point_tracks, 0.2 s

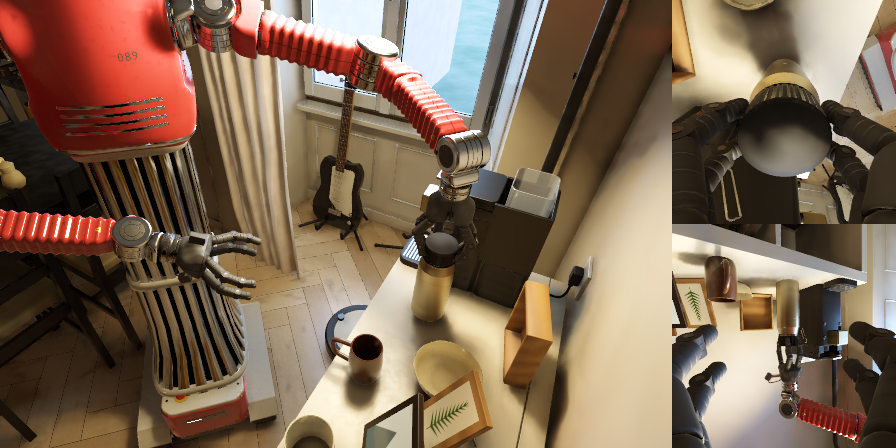R -182 92 861, 92 26 29, -6 -63 77, 110, tips 19 -63 146, 18 63 147, -18 63 147, -18 -63 146. L 229 54 879, 0 78 63, -95 -19 23, 58, tips 19 38 146, 18 -37 147, -18 -37 147, -18 38 147. Camera 799, 1 -78 -63
0: (191.9, 252.4, 0.827)
1: (246.2, 289.0, 0.811)
2: (252.3, 245.4, 0.912)
3: (0.019, -0.063, 0.146)
4: (0.018, 0.063, 0.147)
5: (-0.018, 0.063, 0.147)
6: (-0.018, -0.063, 0.146)
10: (450.1, 203.3, 0.804)
11: (422.1, 244.3, 0.888)
12: (458.5, 251.6, 0.870)
13: (0.019, 0.038, 0.146)
14: (0.018, -0.037, 0.147)
15: (-0.018, -0.037, 0.147)
16: (-0.018, 0.038, 0.147)

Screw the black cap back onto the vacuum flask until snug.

0: (192.0, 252.5, 0.826)
1: (246.3, 289.3, 0.811)
2: (252.4, 245.4, 0.912)
4: (0.018, 0.063, 0.146)
10: (449.8, 203.8, 0.803)
11: (421.9, 244.6, 0.888)
12: (457.8, 252.0, 0.870)
13: (0.018, 0.037, 0.146)
14: (0.018, -0.036, 0.146)
15: (-0.018, -0.037, 0.146)
16: (-0.018, 0.037, 0.147)
